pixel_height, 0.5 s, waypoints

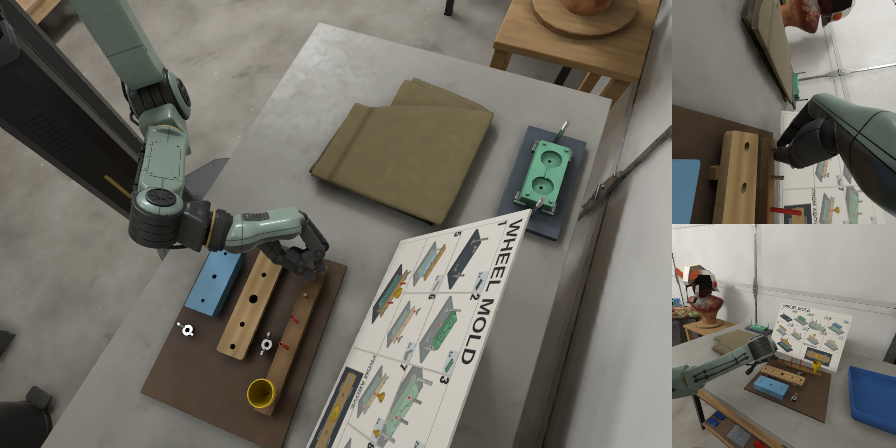R -110 669 214, 47 73 -49, 82 -16 56, 0, tips 19 46 150, 22 67 151, 8 52 90, -14 48 80. Base. Camera 714, -9 91 40, 99 10 0

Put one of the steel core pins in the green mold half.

R311264058500500500500t501507497i501493497m500499492r500500494 B500500500
